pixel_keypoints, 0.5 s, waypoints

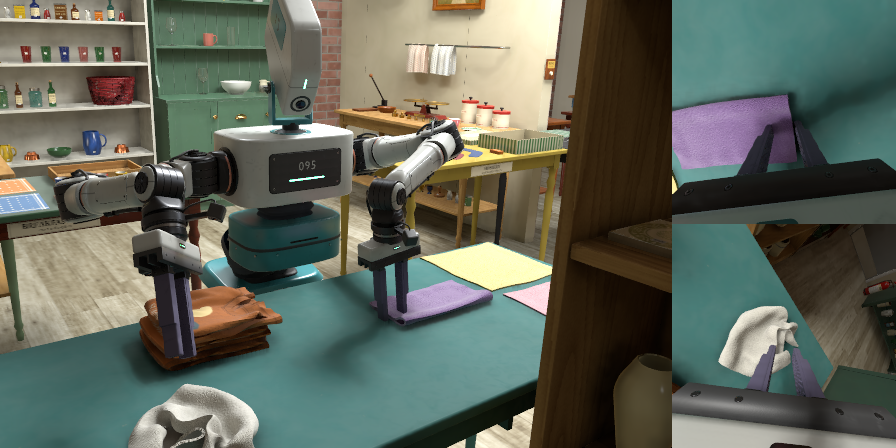R -226 182 901, 20 94 -29, -24 -24 -94, 30. L 120 183 1318, 8 93 35, -83 25 -50, 40. Base. Camera 1350, 2 -96 -29

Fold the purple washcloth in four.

R335567500353686500336683500 L558550506550633507570621505 B499500500
